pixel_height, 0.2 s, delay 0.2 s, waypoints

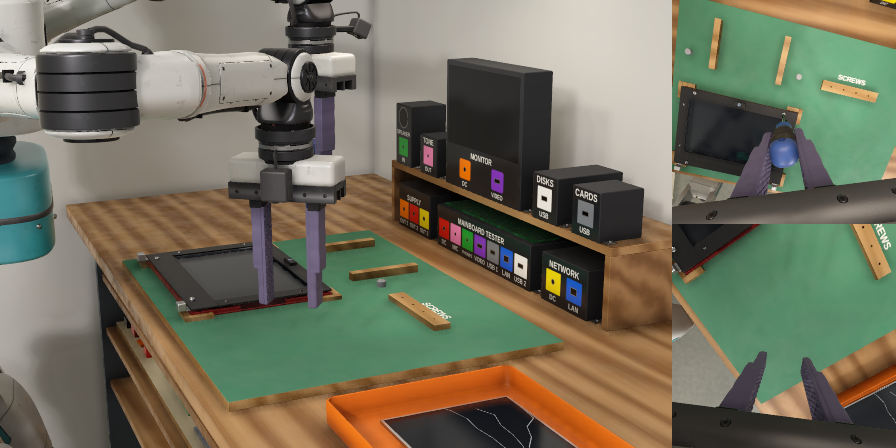R -60 391 1164, 0 100 0, 95 0 -30, 50. L -36 296 1427, 0 100 0, 70 0 -72, 31. Base. Camera 489, 0 25 97, 100 2 0

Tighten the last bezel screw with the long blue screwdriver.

R290293098500499500500 L314173189500418500469 B500500499
